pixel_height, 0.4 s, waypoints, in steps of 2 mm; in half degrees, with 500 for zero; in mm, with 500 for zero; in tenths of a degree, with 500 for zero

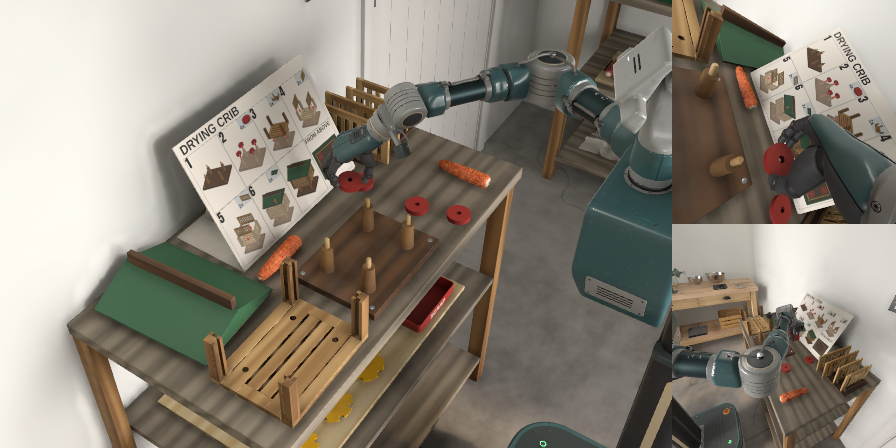R 11 1131 1366, -5 99 14, -99 -4 -10, 45, tips 15 15 124, 24 76 125, 6 76 126, -10 41 57, -21 41 52. Base. Camera 2063, -1 68 73, 100 2 0

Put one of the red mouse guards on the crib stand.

R333201481489550500485t501510499i499494499m500495499r499501499l500501499 B500500500
